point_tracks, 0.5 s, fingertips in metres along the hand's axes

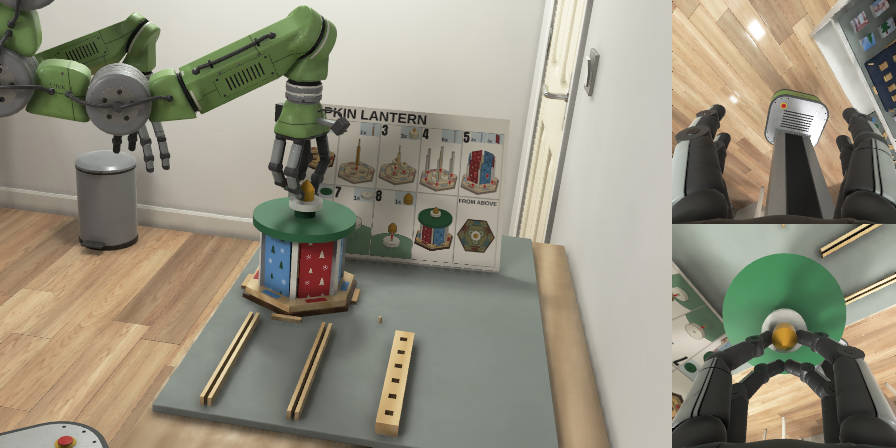R -63 -63 1362, -7 93 37, -58 27 -77, 21, tips 18 -17 147, 18 19 146, -18 7 142, -18 -7 142. L -418 -147 1722, -7 93 37, 65 32 -69, 126, tips 18 74 147, 18 -74 147, -18 -74 147, -18 74 147. Base. Camera 657, 7 -93 -37
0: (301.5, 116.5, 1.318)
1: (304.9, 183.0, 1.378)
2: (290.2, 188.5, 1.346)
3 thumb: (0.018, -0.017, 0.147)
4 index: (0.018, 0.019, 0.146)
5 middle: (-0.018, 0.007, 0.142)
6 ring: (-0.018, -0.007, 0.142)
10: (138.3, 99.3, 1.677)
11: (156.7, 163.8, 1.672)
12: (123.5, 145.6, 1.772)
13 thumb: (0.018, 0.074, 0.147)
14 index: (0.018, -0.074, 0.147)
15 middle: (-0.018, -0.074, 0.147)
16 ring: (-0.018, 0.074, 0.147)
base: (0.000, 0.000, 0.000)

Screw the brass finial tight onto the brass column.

0: (311.7, 116.2, 1.323)
1: (315.3, 185.8, 1.367)
2: (300.2, 184.1, 1.370)
3 thumb: (0.018, -0.005, 0.142)
4 index: (0.018, 0.003, 0.140)
5 middle: (-0.018, 0.004, 0.141)
6 ring: (-0.018, -0.004, 0.141)
10: (138.3, 99.2, 1.677)
11: (156.7, 163.8, 1.672)
12: (123.5, 145.6, 1.772)
